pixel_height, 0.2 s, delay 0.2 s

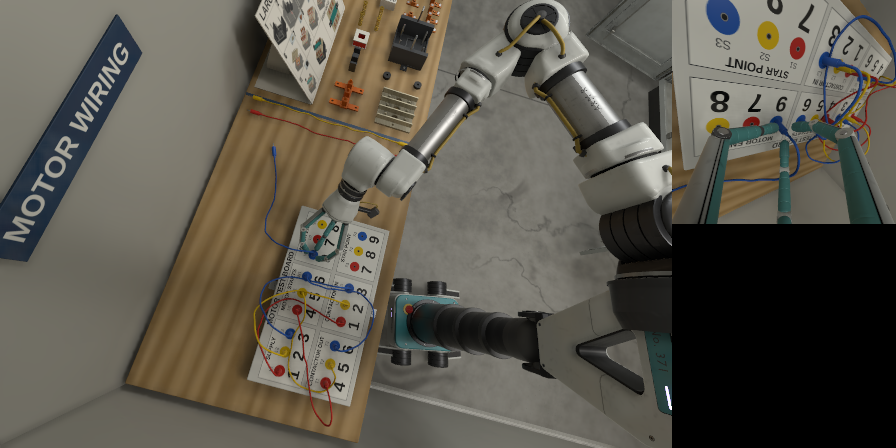R 36 773 121, -32 80 -51, -42 -60 -68, 23, tips 0 -16 200, 16 11 200, -16 10 200. Base. Camera 847, 11 96 24, 99 -12 0

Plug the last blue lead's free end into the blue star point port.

R321235129502499499497t500500500i498498499m502498500 B500500500
